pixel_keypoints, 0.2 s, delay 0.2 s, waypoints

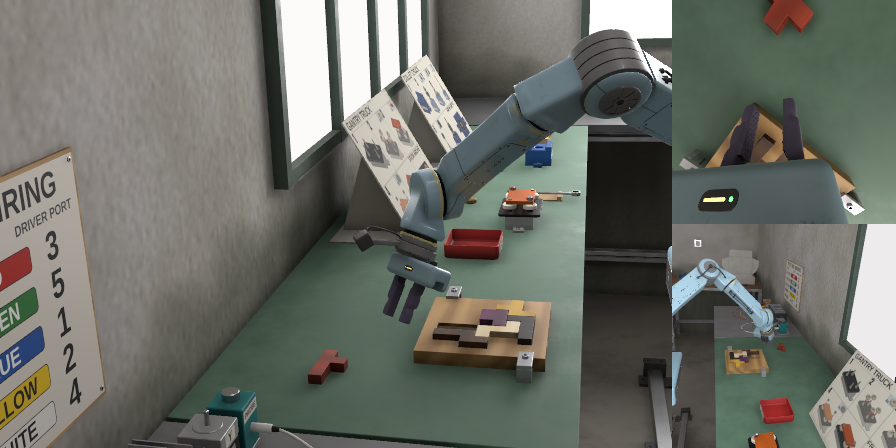R 89 133 1452, -36 93 0, -57 -22 79, 29. Base. Camera 638, -5 -95 -30

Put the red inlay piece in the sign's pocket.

R524531490521647481494639472 B500499500
